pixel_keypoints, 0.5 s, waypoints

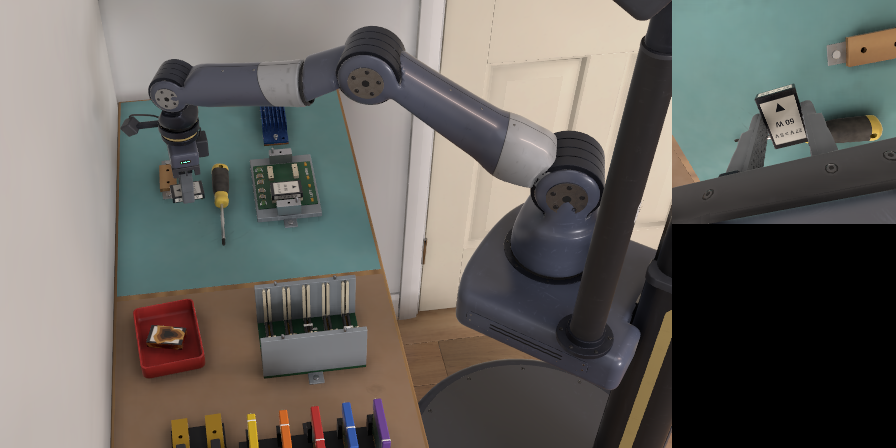R -269 -64 1766, -1 73 69, -25 -67 70, 36. Base. Camera 1245, 0 -72 -69

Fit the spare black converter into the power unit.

R362290474372377484364371467
